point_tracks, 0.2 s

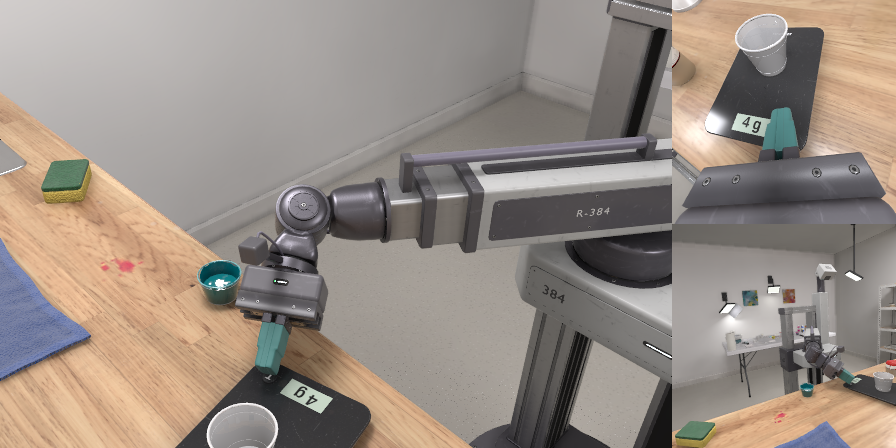R -78 156 783, -19 90 -40, -97 -13 18, 0. Camera 621, 0 -82 -57
0: (290.3, 263.0, 0.831)
1: (275.6, 361.1, 0.781)
2: (258.9, 358.2, 0.785)

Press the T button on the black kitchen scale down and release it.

0: (289.7, 265.0, 0.829)
1: (275.6, 364.2, 0.783)
2: (258.9, 361.3, 0.786)
